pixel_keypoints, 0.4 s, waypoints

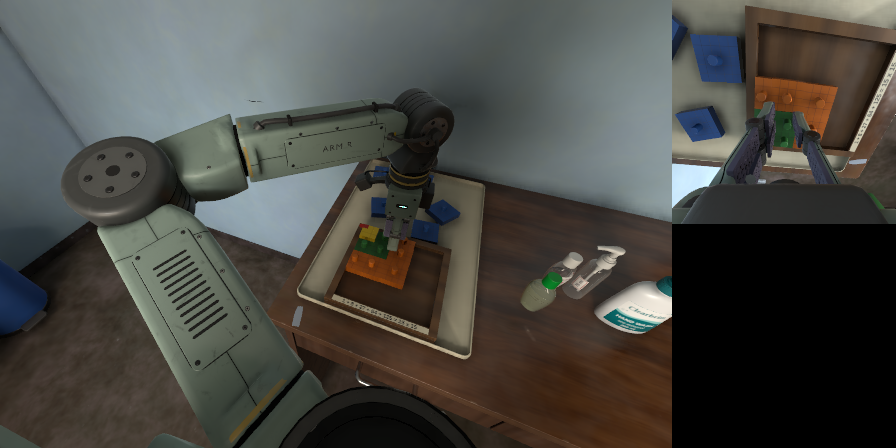R 117 26 579, 0 69 72, -27 70 -67, 23. Base. Camera 517, 0 -69 -73

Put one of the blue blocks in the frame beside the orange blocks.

R556383701550440670548457678 B500500500
